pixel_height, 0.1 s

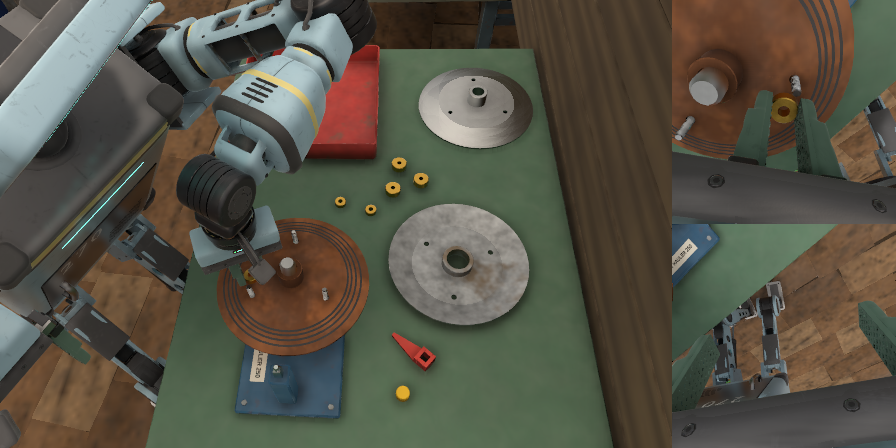R -330 527 142, 0 100 0, -49 0 -87, 110. L -171 711 382, 0 100 0, -94 0 -35, 19. Base. Camera 882, -5 84 55, 100 6 0

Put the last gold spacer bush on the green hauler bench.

R034403355500500500500 L266241189500487500481 B500500500
